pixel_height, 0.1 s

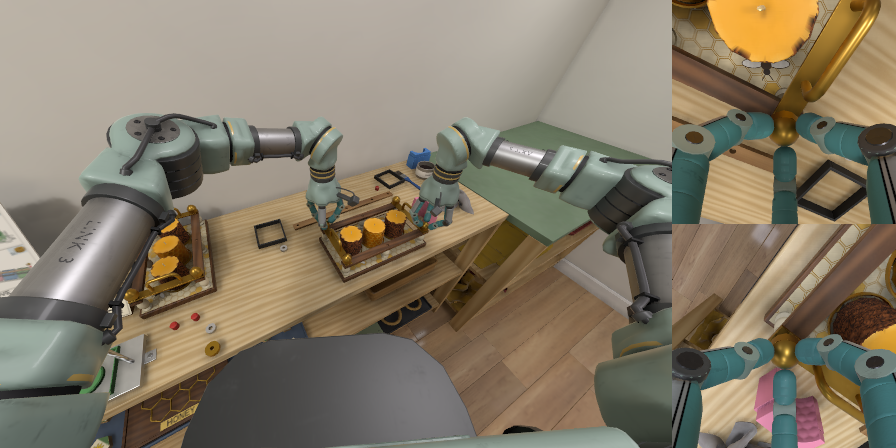R 258 450 452, 0 100 0, -59 0 80, 19, tips 0 -17 145, 15 9 145, -15 9 146. L -32 451 459, 0 100 0, -8 0 -100, 20, tips 0 19 146, 16 -8 145, -16 -8 146. Base. Head -4 45. Camera 551, 0 71 70, 100 0 0

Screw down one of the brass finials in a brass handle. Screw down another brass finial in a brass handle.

R426221103500455500500t500500500i500500500m499500500 L324219102500455500499t500500500i500501500m500500500 B500500500
